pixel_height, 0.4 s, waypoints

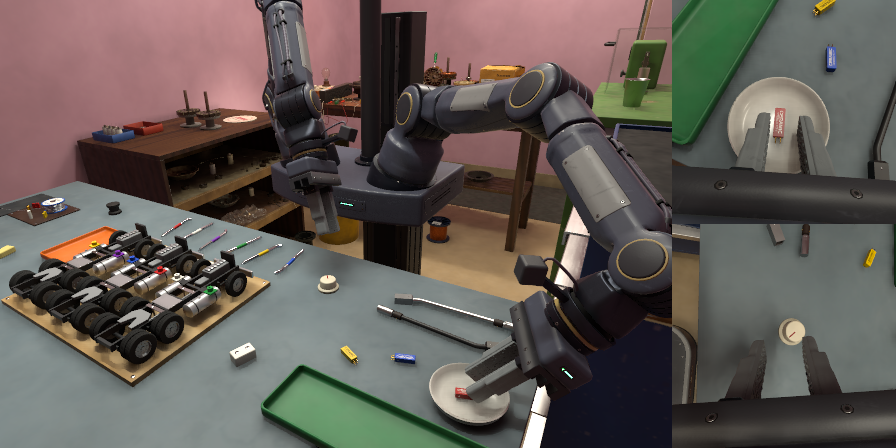R -27 329 696, 22 86 -46, -43 -35 -84, 32. L 157 396 392, -66 74 15, 23 0 97, 24. Camera 426, -2 42 91, 100 4 0

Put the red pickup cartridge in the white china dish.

R327226098500500500501 L514335101
